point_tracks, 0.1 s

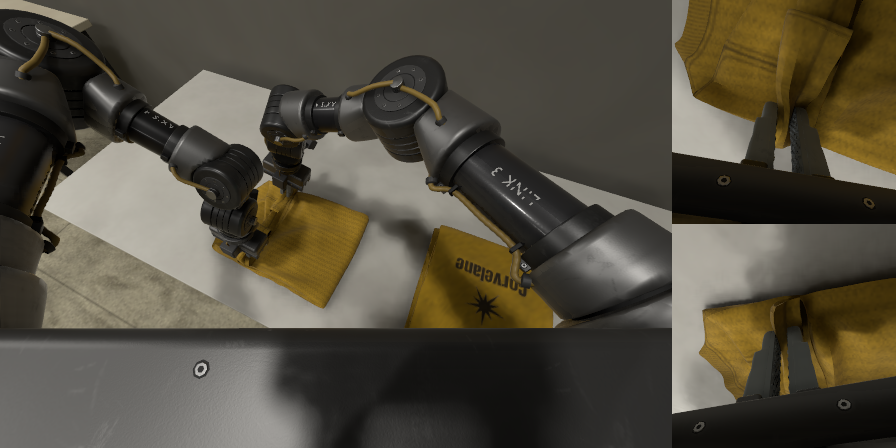R -139 -93 733, -18 42 89, 89 46 -3, 9. L -223 64 642, -18 41 89, 89 46 -3, 14. Base. Head 0 60. Camera 631, 0 -50 -87
0: (286.2, 163.5, 0.626)
1: (281.1, 187.6, 0.733)
2: (290.0, 192.2, 0.732)
10: (237.3, 230.1, 0.535)
11: (250.7, 252.1, 0.642)
12: (238.7, 245.7, 0.643)
base: (0.000, 0.000, 0.000)
head: (-0.001, 1.050)

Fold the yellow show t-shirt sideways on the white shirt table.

0: (285.8, 163.8, 0.625)
1: (277.7, 186.1, 0.733)
2: (292.6, 193.8, 0.732)
10: (236.8, 230.2, 0.535)
11: (253.2, 253.7, 0.642)
12: (235.3, 244.1, 0.643)
